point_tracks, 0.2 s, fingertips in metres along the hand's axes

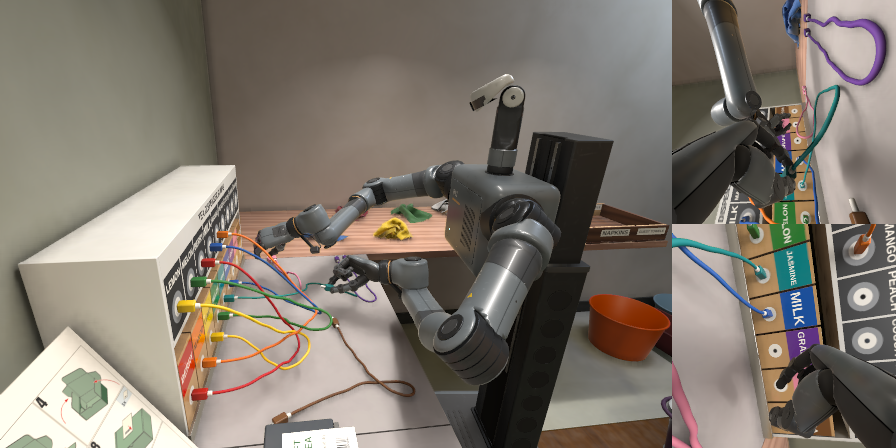R -232 96 1144, -43 52 74, -87 -1 -50, 13, tips 17 26 124, 25 67 125, 6 43 75, -13 40 67. L -8 169 966, -86 50 -12, 43 58 -69, 1, tips 16 -35 123, 25 -60 124, 6 -45 64, -14 -43 56. Base. Camera 567, 1 -94 -33
0: (274.7, 234.1, 1.056)
1: (268.4, 252.5, 1.152)
2: (258.6, 252.8, 1.136)
3 thumb: (0.017, 0.026, 0.124)
4 index: (0.025, 0.067, 0.125)
5 middle: (0.006, 0.043, 0.075)
6 ring: (-0.013, 0.040, 0.067)
10: (369.3, 262.4, 0.980)
11: (333.9, 287.6, 0.959)
12: (330.6, 282.1, 0.973)
13 thumb: (0.016, -0.035, 0.123)
14 index: (0.025, -0.060, 0.124)
15 middle: (0.006, -0.045, 0.064)
16 ring: (-0.014, -0.043, 0.056)
base: (0.000, 0.000, 0.000)

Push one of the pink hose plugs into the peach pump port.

0: (278.5, 234.1, 1.104)
1: (274.8, 250.4, 1.206)
2: (265.1, 250.1, 1.193)
3 thumb: (0.016, 0.026, 0.123)
4 index: (0.026, 0.067, 0.125)
10: (369.3, 262.2, 0.980)
11: (333.8, 287.2, 0.959)
12: (330.6, 282.1, 0.973)
13 thumb: (0.021, -0.051, 0.118)
14 index: (0.024, -0.044, 0.117)
16 ring: (-0.013, -0.043, 0.056)
